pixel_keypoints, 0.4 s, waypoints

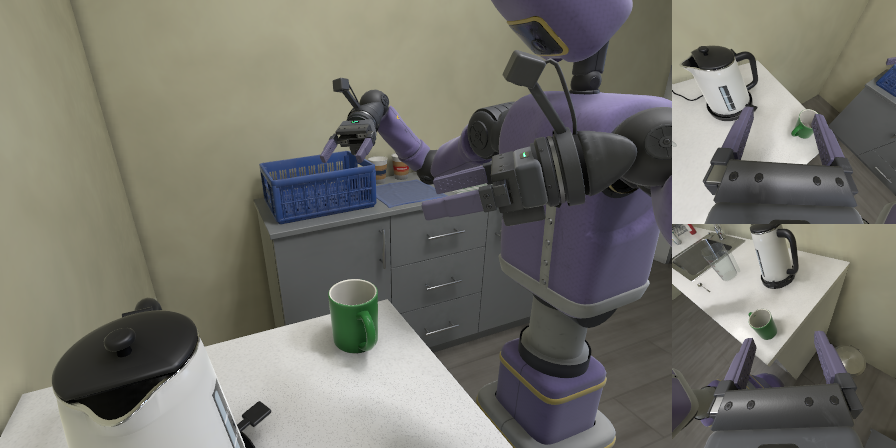R 13 -132 762, -39 72 -57, -86 -7 50, 68. L 109 -29 407, -87 19 45, 36 -39 85, 68. Camera 445, -7 -92 -39

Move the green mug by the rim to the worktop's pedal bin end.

R539386362525471400496463414 L737412499609437499598479499
